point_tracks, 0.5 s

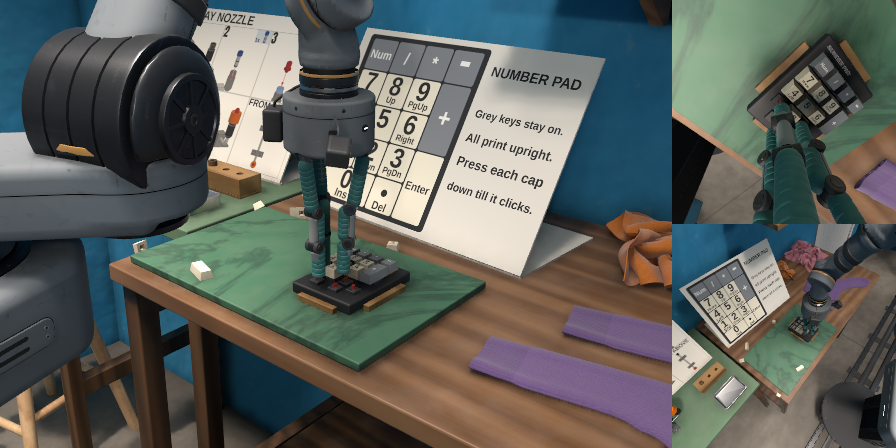R -9 44 858, -1 93 37, 65 -28 70, 19. Camera 1197, 1 -93 -37
0: (327.9, 162.0, 0.814)
1: (316.4, 265.5, 0.845)
2: (338.5, 255.0, 0.872)

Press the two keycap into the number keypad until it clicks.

0: (328.7, 160.1, 0.812)
1: (314.9, 264.9, 0.840)
2: (341.4, 252.3, 0.873)
